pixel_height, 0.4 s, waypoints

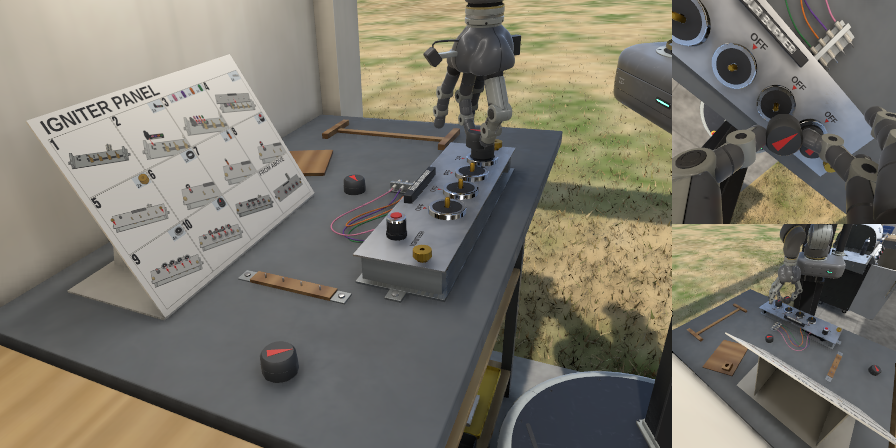R 226 304 908, 0 100 2, -27 -2 96, 34, tips 0 -30 175, 30 94 176, 0 28 177, -30 95 176. Base. Camera 428, -3 46 89, 100 8 0

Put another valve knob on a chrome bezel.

R472142108499485501485t500526490i500500500m500460482r500500500
